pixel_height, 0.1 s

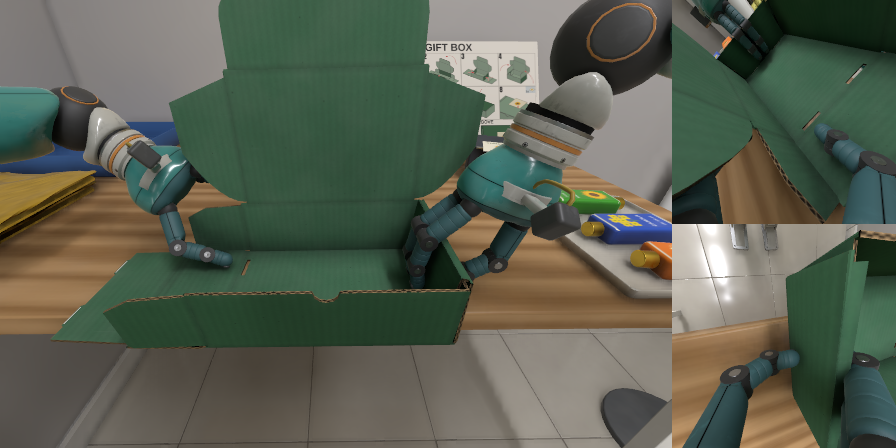R 124 216 257, -33 94 1, -94 -33 2, 11, tips 0 7 134, 12 34 150, -12 35 149. L -121 200 329, 81 55 -18, -53 57 -63, 69, tips 0 42 144, 12 -43 146, -12 -43 145. Base. Head 0 30. Camera 241, 0 50 87, 100 0 0

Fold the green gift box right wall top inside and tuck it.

R451275024500500503489t500510492i500486498m500489499 L240235032501500501513t500514500i500501500m500500500
